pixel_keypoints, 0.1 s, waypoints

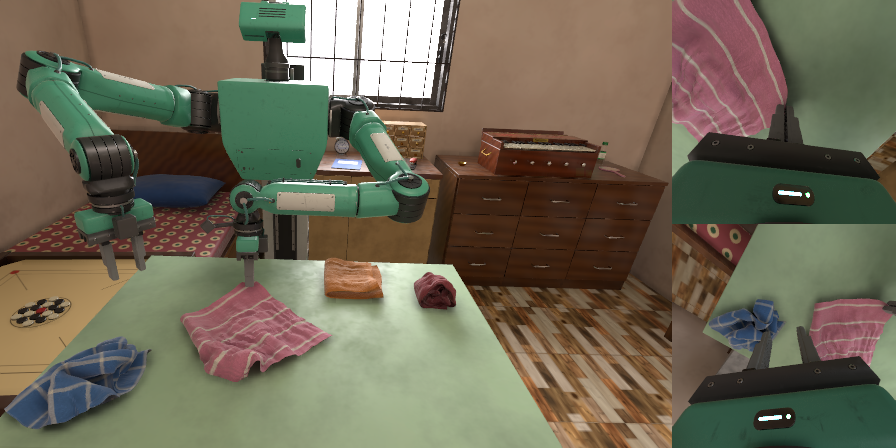R -391 82 683, -4 92 39, 64 -28 72, 37. L -210 138 889, -4 96 27, -16 -27 95, 2. Base. Camera 1320, 4 -91 -40

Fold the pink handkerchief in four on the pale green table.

R279475500 L414515531415585506414588513 B500500500
